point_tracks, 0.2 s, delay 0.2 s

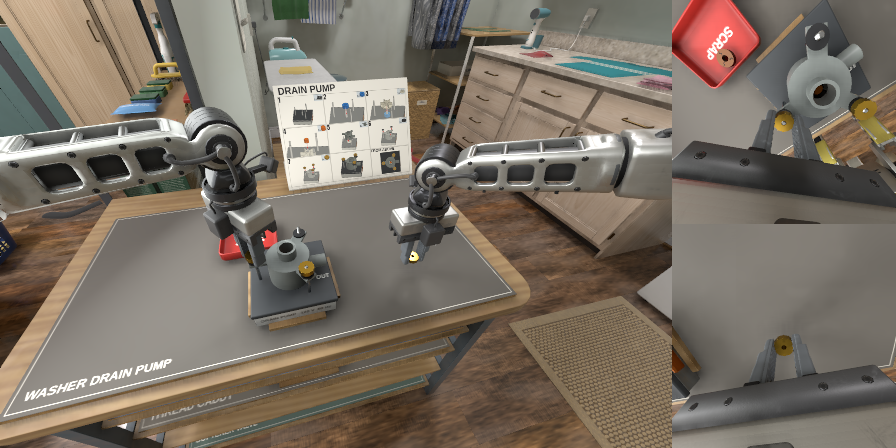R 161 67 544, 0 74 67, 97 -17 18, 23. L -146 52 452, 0 74 67, 78 42 -47, 24. Base. Camera 466, 0 -74 -67
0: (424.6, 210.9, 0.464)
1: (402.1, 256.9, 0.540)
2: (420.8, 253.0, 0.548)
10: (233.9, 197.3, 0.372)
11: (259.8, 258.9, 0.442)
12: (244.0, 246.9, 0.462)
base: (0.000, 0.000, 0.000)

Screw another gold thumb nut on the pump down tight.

0: (424.7, 210.8, 0.464)
1: (407.2, 255.8, 0.542)
2: (415.9, 254.0, 0.546)
10: (233.9, 197.1, 0.372)
11: (267.6, 254.4, 0.449)
12: (235.8, 251.0, 0.455)
